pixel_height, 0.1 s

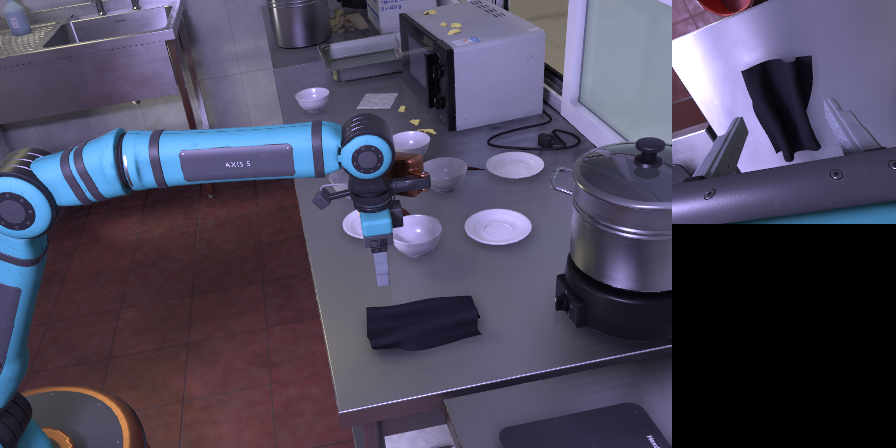R -8 653 914, 0 100 1, -5 -1 100, 80. Camera 800, -7 52 85, 99 13 0

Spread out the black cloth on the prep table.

R384268142499496500497
